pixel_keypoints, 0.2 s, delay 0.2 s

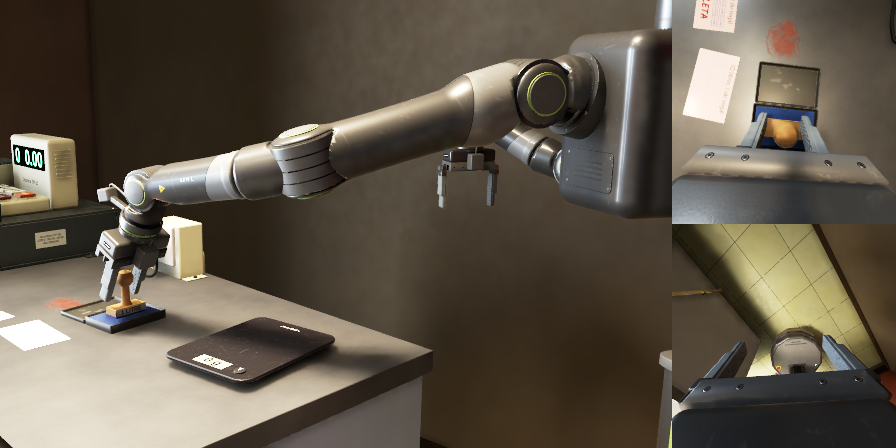R 301 -52 1666, -1 98 20, 96 -5 28, 110. L -374 114 1258, -37 82 43, 60 -15 79, 47. Camera 1318, 1 -98 -20

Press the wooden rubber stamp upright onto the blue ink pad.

R632387500604466500655463500 L303510499309584510262603489
